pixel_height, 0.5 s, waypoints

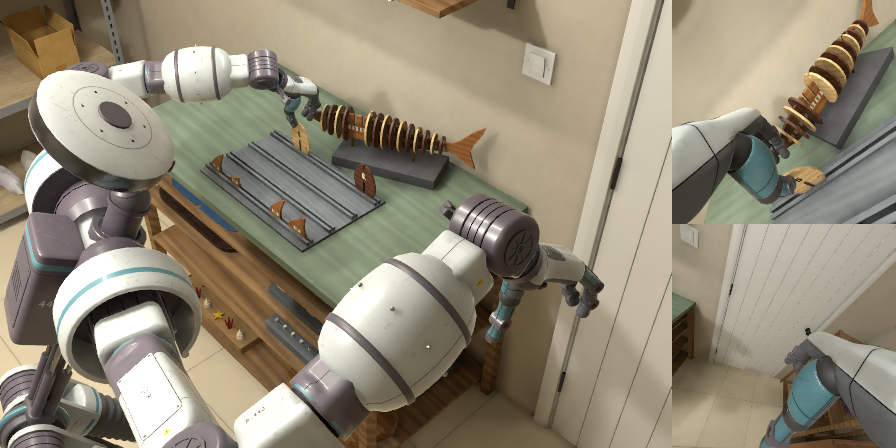R 269 844 762, 0 100 0, 91 0 41, 119, tips 21 -14 152, 30 130 154, 6 130 155. L -135 1219 1882, -8 98 18, -76 6 -65, 31, tips 22 -32 153, 30 -83 154, 6 -84 154. Base. Camera 1360, -2 65 76, 100 3 0

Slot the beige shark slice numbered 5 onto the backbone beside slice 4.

R536315516 L301123121500500501484t500493500i500508500m500510500 B500500500
